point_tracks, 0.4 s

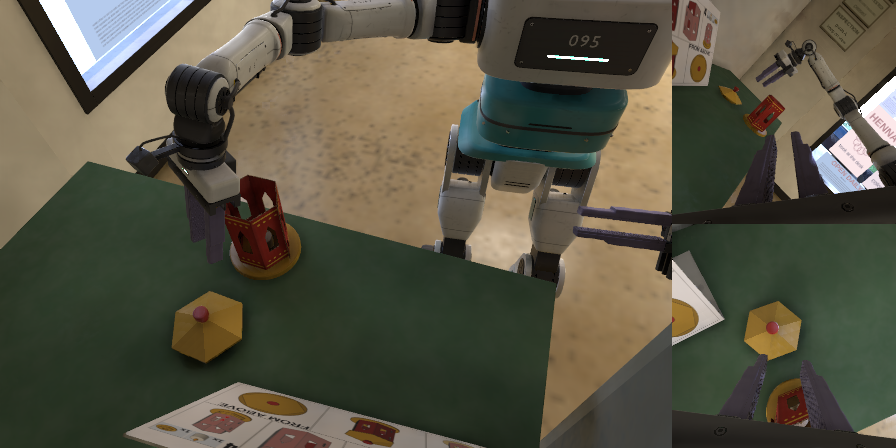R -206 32 733, -15 74 66, -62 -59 52, 44. L 375 -3 691, -97 -13 19, 8 -96 -26, 20. Base. Camera 755, -6 -62 -78
0: (202.2, 183.2, 0.653)
1: (215.3, 255.7, 0.716)
2: (196.1, 230.9, 0.749)
10: (673.6, 232.1, 0.668)
11: (587.6, 208.1, 0.686)
12: (581.6, 233.9, 0.696)
base: (0.000, 0.000, 0.000)

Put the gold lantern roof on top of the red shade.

0: (202.1, 235.6, 0.682)
1: (205.3, 304.9, 0.735)
2: (187.1, 278.7, 0.768)
10: (673.7, 232.0, 0.668)
11: (587.7, 207.9, 0.686)
12: (581.7, 233.7, 0.696)
